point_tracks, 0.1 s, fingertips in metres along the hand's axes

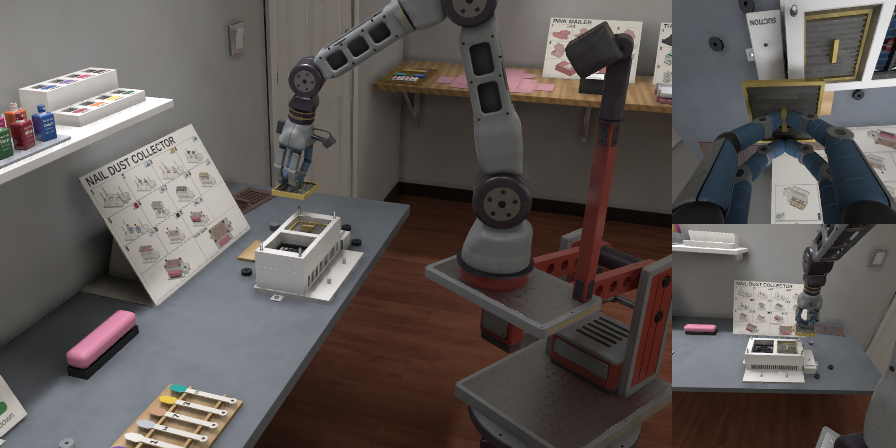R -107 -105 1676, -18 86 47, -39 38 -84, 1, tips 18 -8 146, 18 9 146, -18 6 146, -18 -5 146. Base. Camera 1530, 0 -92 -40
0: (297.7, 131.2, 1.619)
1: (291.5, 176.8, 1.685)
2: (287.5, 179.7, 1.667)
3 thumb: (0.018, -0.008, 0.146)
4 index: (0.018, 0.009, 0.146)
5 middle: (-0.018, 0.006, 0.146)
6 ring: (-0.018, -0.005, 0.146)
base: (0.000, 0.000, 0.000)

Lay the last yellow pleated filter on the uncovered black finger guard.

0: (295.8, 141.1, 1.561)
1: (289.3, 188.3, 1.625)
2: (285.5, 191.3, 1.608)
3 thumb: (0.018, 0.000, 0.143)
4 index: (0.018, -0.003, 0.141)
5 middle: (-0.018, -0.005, 0.141)
6 ring: (-0.018, 0.007, 0.140)
